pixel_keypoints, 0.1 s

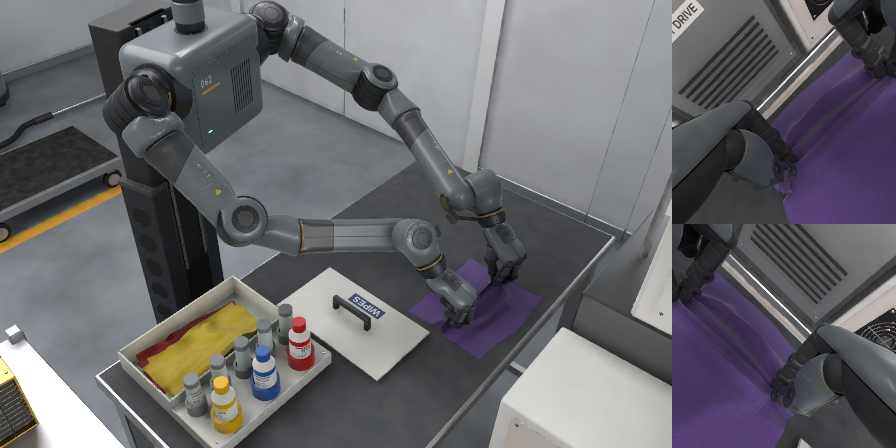R 259 205 1361, 2 78 62, 83 34 -44, 0, tips 17 36 124, 23 47 124, 6 46 124, -14 42 56. L 374 129 1455, 1 79 62, -58 -50 64, 0, tips 16 -37 124, 24 -48 124, 6 -46 124, -14 -43 56. Base. Camera 1039, 0 -78 -63

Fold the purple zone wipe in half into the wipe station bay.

R625574496t504528488i499487494m500489493r500500501 L668518495t504472488i499514494m500511493r500501500 B500500500
